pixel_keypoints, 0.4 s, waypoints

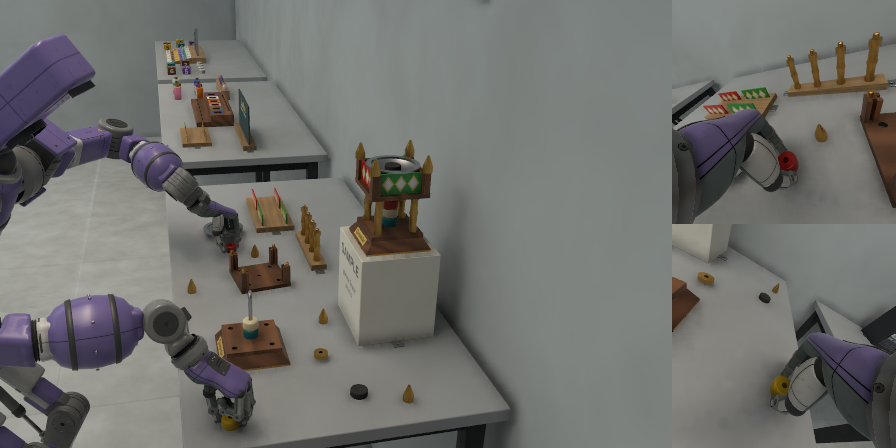R -186 342 1250, -2 92 40, 99 8 -14, 17, tips 16 24 124, 15 69 126, 6 43 74, -10 40 66. L -285 57 1902, 16 95 26, -63 30 -72, 16, tips 16 -25 124, 15 -69 126, 6 -43 74, -10 -40 66. Base. Camera 833, 2 -92 -40

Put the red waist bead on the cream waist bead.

R392699499389783498400785500t501515496i502484495m500500497r500500497 L385464498391529501397526496t501485496i502517495m500500497r500500497 B500500500
